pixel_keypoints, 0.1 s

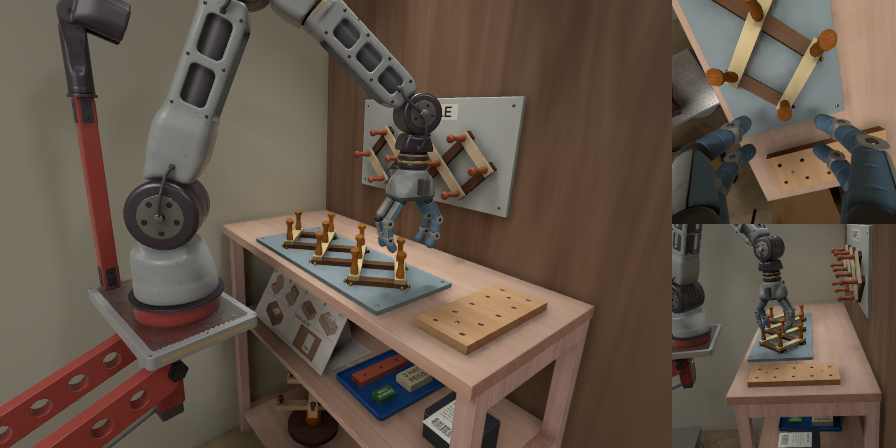R 146 34 790, -2 96 27, 93 -8 36, 70, tips 19 -44 147, 18 42 147, -18 43 147, -18 -42 147. Base. Camera 371, 2 -96 -28

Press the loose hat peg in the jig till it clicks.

R573418485547508484588502487t500498500i500503499m500503499r500497499
